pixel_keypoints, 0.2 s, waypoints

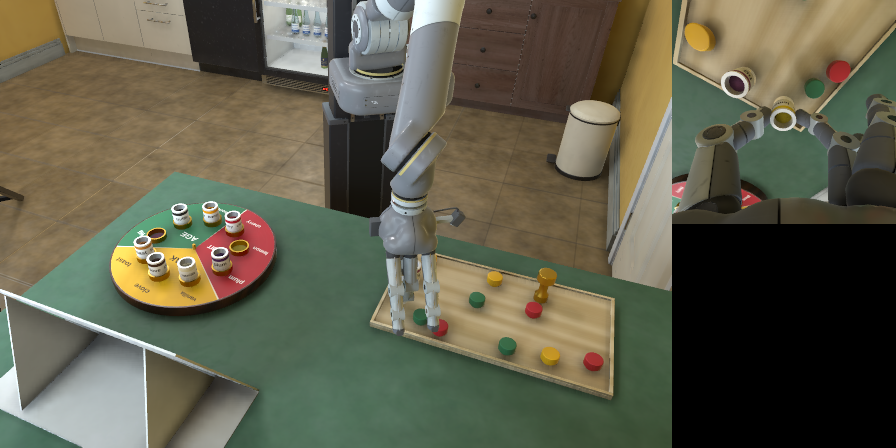R 123 108 1012, 1 80 61, 12 60 -79, 27, tips 0 -27 175, 30 111 168, 0 23 178, -30 112 167. Base. Camera 769, -1 -80 -60

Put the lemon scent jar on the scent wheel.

R553486496546554491551571502t500515495i500492505m500478491r500494504 B500500500
